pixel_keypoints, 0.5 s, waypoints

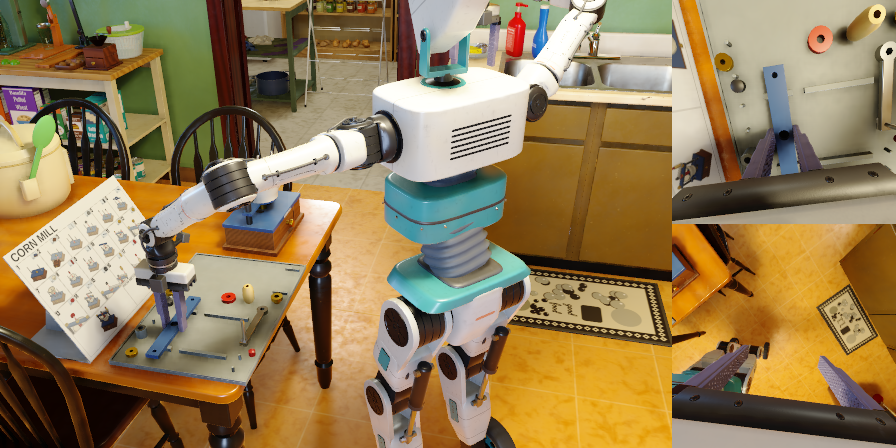R 397 -459 1853, 3 87 49, 86 -27 43, 128. L -386 239 1528, 3 87 49, 97 10 -22, 32. Base. Camera 1732, -3 -87 -49

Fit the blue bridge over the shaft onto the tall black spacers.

R638200500615269500654257500 L333552497345616499337614494 B501500500
